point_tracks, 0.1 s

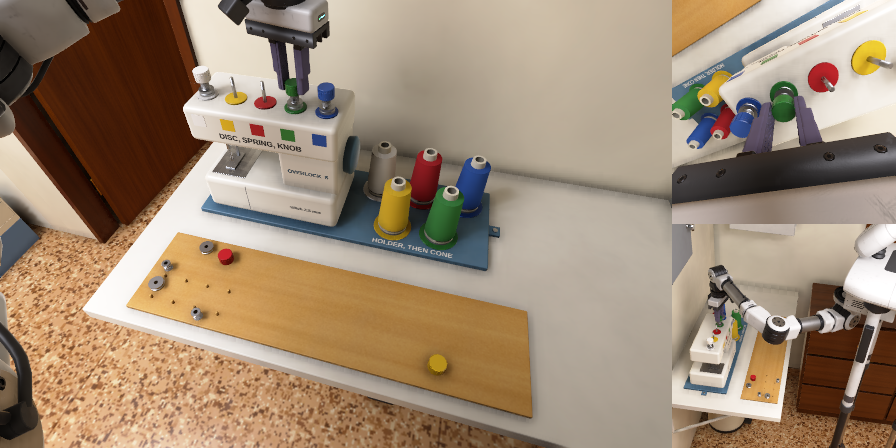R -67 -222 597, 1 65 76, -89 -35 31, 25. Base. Camera 588, -1 -65 -76
0: (283.2, -2.1, 0.505)
1: (304.5, 85.1, 0.590)
2: (280.4, 78.6, 0.604)
base: (0.000, 0.000, 0.000)

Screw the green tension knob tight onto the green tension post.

0: (283.3, -2.1, 0.505)
1: (307.6, 85.9, 0.588)
2: (277.6, 77.8, 0.605)
